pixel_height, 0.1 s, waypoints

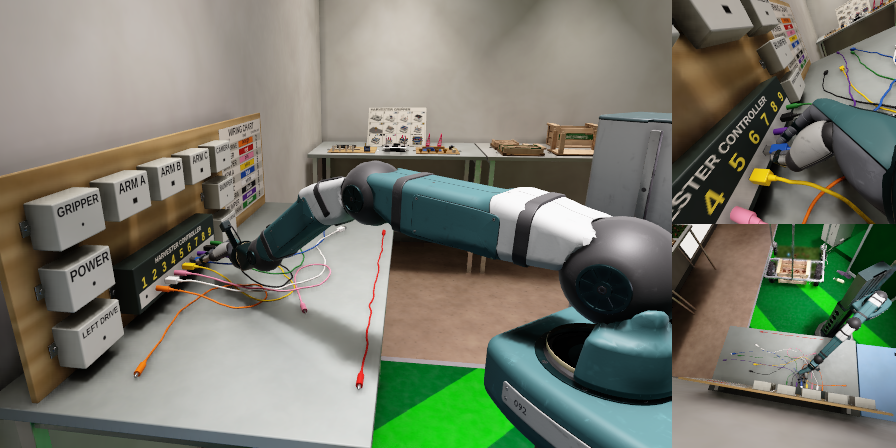R -331 421 1039, -92 36 12, 15 5 99, 3, tips 14 34 124, 16 59 126, 7 45 63. Base. Camera 491, 0 31 95, 100 1 0

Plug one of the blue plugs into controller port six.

R200257070500500500497t504516495i503482493m500500500 B500500500
